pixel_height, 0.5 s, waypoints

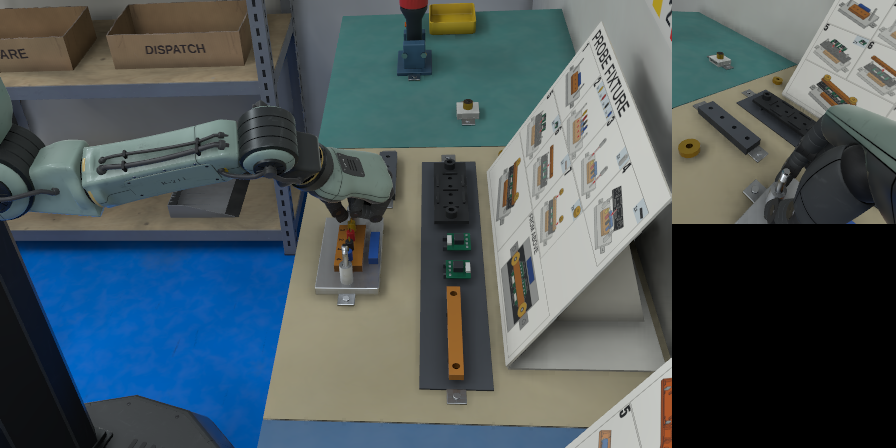R -29 727 947, -9 94 33, 97 0 25, 6, tips 20 39 149, 21 74 150, 8 54 76, -14 51 68. Camera 771, -5 62 78, 100 8 0

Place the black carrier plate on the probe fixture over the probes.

R354204058500500500522t500484500i498516500m500499510r500498508
